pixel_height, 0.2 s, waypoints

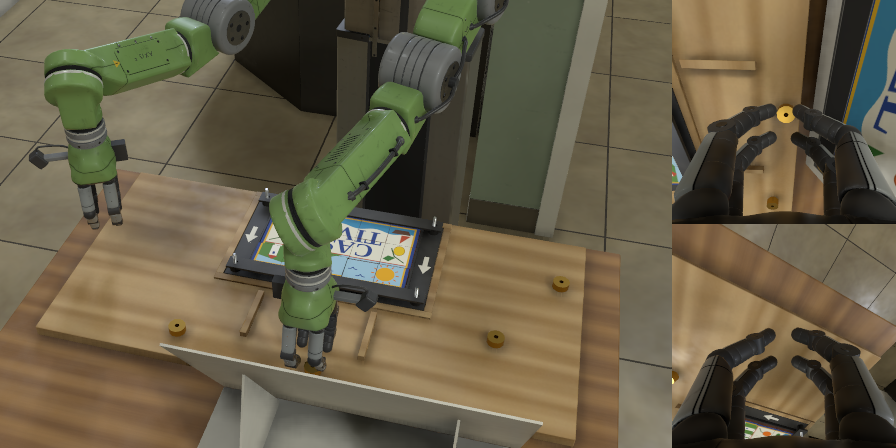R -367 922 1062, 1 100 0, -23 0 97, 17, tips 19 -17 147, 18 16 147, -18 16 146, -18 -16 147. L -28 942 792, 1 100 1, -25 1 -97, 17, tips 19 17 147, 18 -16 147, -18 -16 147, -18 17 146. Base. Camera 1004, 0 66 75, 100 -1 0

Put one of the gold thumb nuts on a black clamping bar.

R093211079500495501499t500500499i500500500m500501500r500500500 L309352060499500501499t500499500i500500500m500500500r500500501 B500501500
